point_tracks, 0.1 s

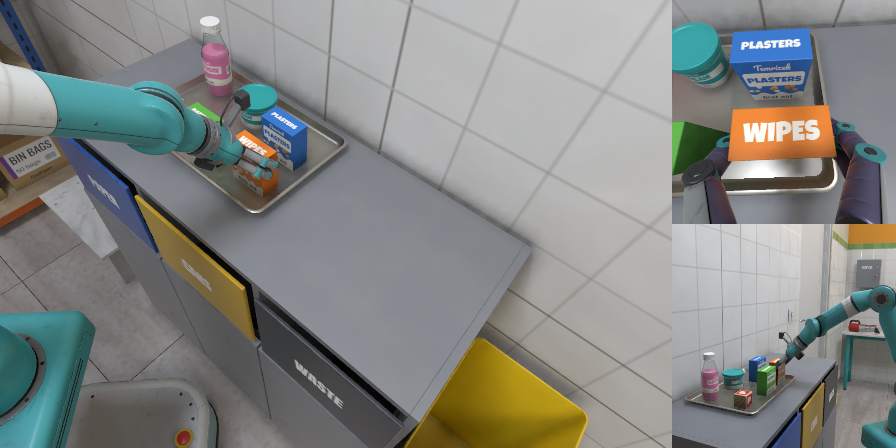R -146 -118 738, 37 6 93, 77 55 -34, 74, tips 0 -46 123, 10 42 123, -10 42 123. Camera 599, 8 -60 -80
0: (207.3, 138.8, 0.626)
1: (233.5, 142.7, 0.753)
2: (270.8, 169.0, 0.722)
3: (0.000, -0.046, 0.123)
4: (0.010, 0.042, 0.123)
5: (-0.010, 0.042, 0.123)

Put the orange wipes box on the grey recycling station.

0: (205.8, 131.6, 0.615)
1: (235.5, 138.8, 0.740)
2: (267.3, 161.0, 0.713)
3: (0.000, -0.028, 0.123)
4: (0.010, 0.026, 0.122)
5: (-0.010, 0.026, 0.123)
